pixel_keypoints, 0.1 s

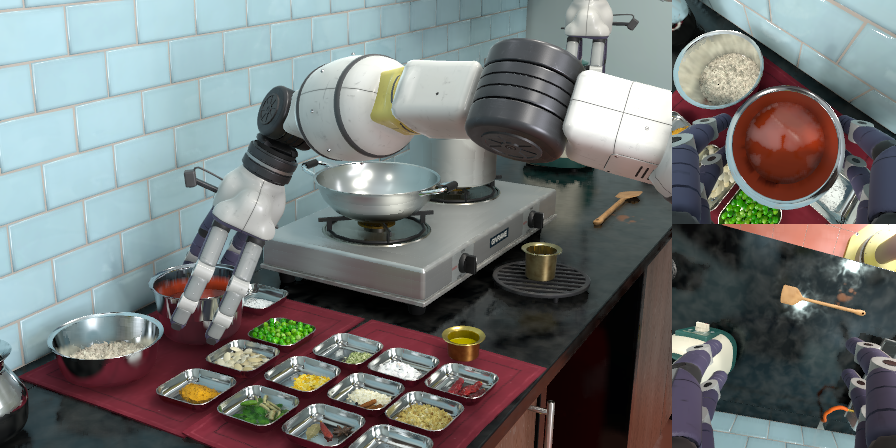R 608 -312 2302, 1 95 31, -31 29 -90, 202, tips 29 -117 235, 29 116 235, -29 116 235, -29 -116 235. L -224 123 1550, -46 86 23, -10 -30 95, 174, tips 29 100 235, 29 -100 235, -29 -100 235, -29 101 235. Camera 655, -1 -95 -31

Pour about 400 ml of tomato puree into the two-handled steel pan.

R748237500 L396517500367579499363643502t500498499i500504499m500503499r500496499
